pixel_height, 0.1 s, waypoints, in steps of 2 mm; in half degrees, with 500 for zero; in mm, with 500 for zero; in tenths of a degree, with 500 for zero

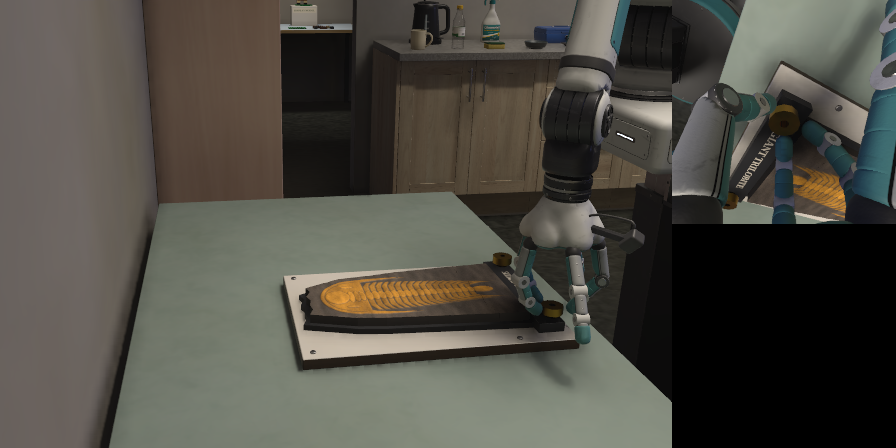R 297 429 888, 0 100 0, -96 0 27, 35, tips 0 -25 146, 106 -34 135, 15 21 147, -15 20 146, -106 -34 136. Base. Camera 1332, 0 34 94, 100 -1 0

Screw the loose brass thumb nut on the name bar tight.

R552301451500426500500t500500500i507497494m501501500r500501500l493498494 B501500500
